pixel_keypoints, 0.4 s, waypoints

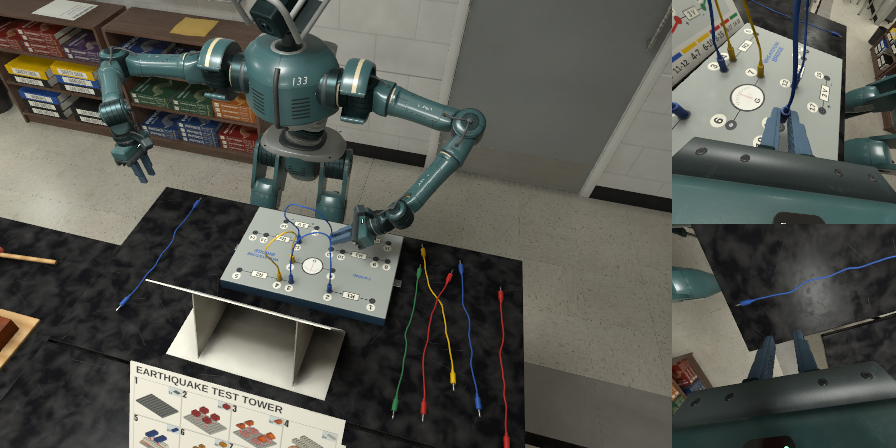R -554 -143 1339, 12 71 69, -33 68 -65, 26. L -4 41 1316, -84 31 45, 9 -73 68, 12. Base. Camera 1883, 2 -68 -73

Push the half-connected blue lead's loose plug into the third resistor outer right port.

R294375500 L534503503498518500497526506 B500500500
